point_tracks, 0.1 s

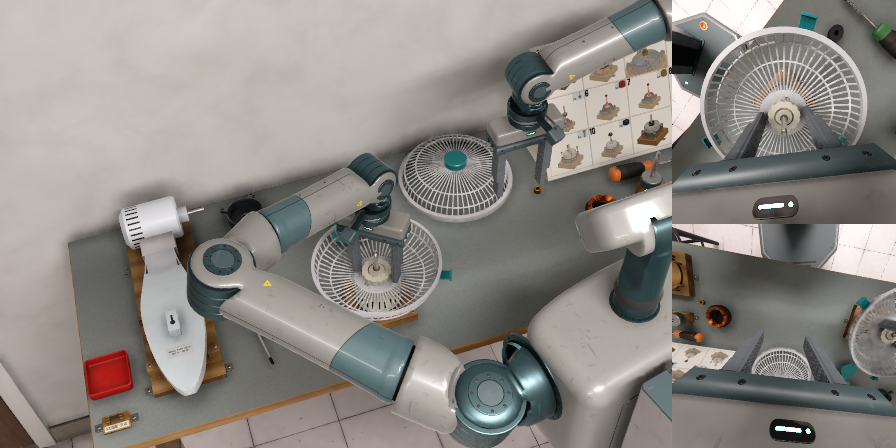R 349 -79 1706, 8 65 76, -95 27 -13, 75. L 79 88 1737, 8 65 76, -93 -23 29, 70. Base. Camera 1502, -8 -64 -76
0: (523.0, 136.4, 1.615)
1: (540.8, 175.1, 1.713)
2: (495.0, 188.4, 1.700)
10: (372.9, 228.9, 1.646)
11: (354.0, 262.7, 1.750)
12: (397.5, 274.2, 1.724)
base: (0.000, 0.000, 0.000)

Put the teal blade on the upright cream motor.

0: (523.2, 136.4, 1.615)
1: (541.0, 175.1, 1.712)
2: (495.1, 188.4, 1.700)
10: (372.9, 225.2, 1.638)
11: (353.8, 259.3, 1.743)
12: (397.4, 271.0, 1.717)
